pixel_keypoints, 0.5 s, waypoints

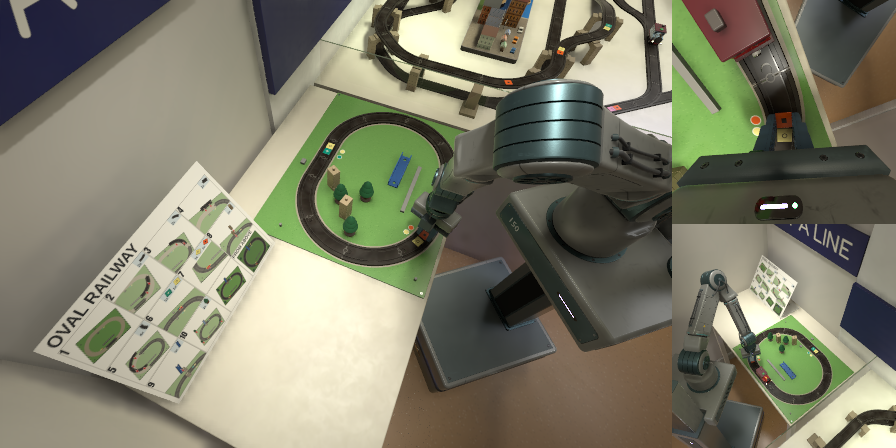R 243 25 910, -3 51 86, 72 60 -34, 22. Base. Camera 1617, 2 -51 -86

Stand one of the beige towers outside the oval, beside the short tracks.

R602471487580498491597517486
